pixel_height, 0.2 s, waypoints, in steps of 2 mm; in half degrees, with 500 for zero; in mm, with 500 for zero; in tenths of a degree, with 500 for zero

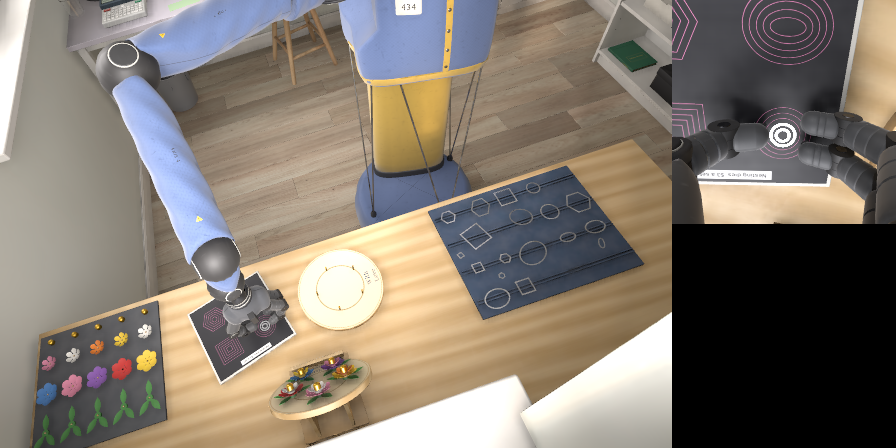R -328 1049 371, 2 100 2, 85 -2 53, 26, tips 0 -25 159, 15 23 160, -15 24 160. Base. Camera 1848, -11 84 53, 99 13 0

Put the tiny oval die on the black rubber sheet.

R264318405500500500491t500505500i500496501m500495500 B500500500
